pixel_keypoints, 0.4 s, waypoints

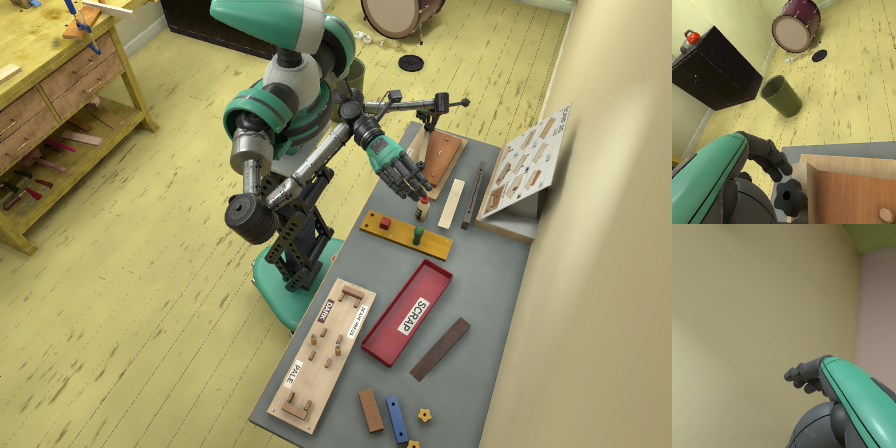R 182 -88 1014, 67 72 18, -1 25 -97, 96, tips 15 -12 123, 21 106 124, 4 106 125, -13 107 122, -28 104 102. L 372 -398 1887, 0 59 81, 18 79 -58, 45, tips 15 -17 124, 24 -76 125, 7 -77 126, -10 -40 66, -21 -39 59. Base. Camera 1375, 0 -59 -81

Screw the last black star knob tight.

R547376500t500500500 L596316499592357502590345497t500490500i500508500m500510500r500500500l500500499 B500500500
